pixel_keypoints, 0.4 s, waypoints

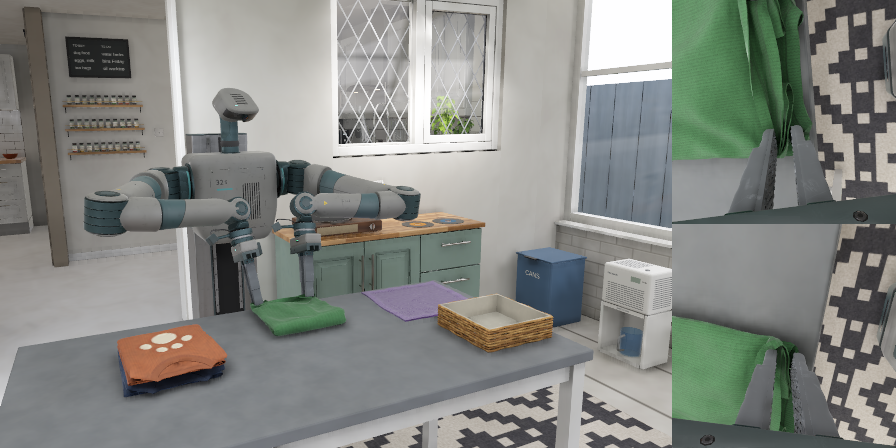R -220 214 1490, 25 97 -4, -37 13 92, 16. L -82 199 1553, 6 99 -13, -44 14 89, 16. Base. Camera 517, -1 -98 -19

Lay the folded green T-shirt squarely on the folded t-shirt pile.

R407546515420606510416607514 L466534515465596514471594510 B500500500
